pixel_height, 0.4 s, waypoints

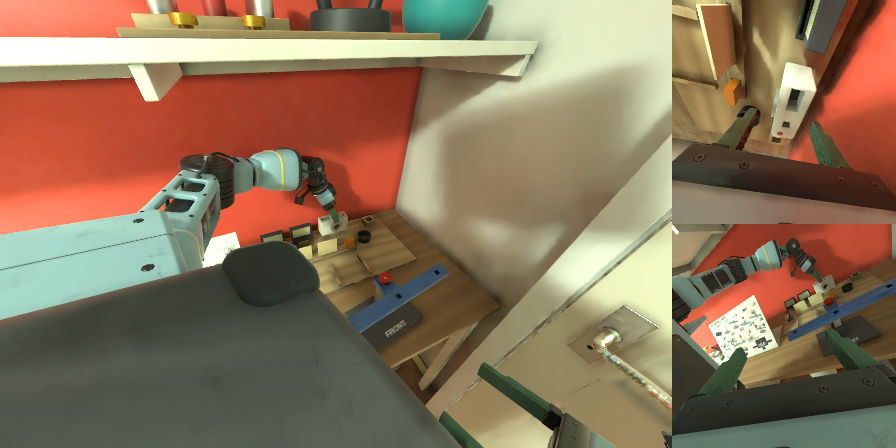R 171 346 83, -61 22 76, 78 33 53, 110. L -17 495 681, 31 94 13, -39 0 92, 74. Base. Head 51 39. Camera 615, 0 63 78, 100 0 0

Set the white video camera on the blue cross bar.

R471397268 L333219082501500500500 B500500500
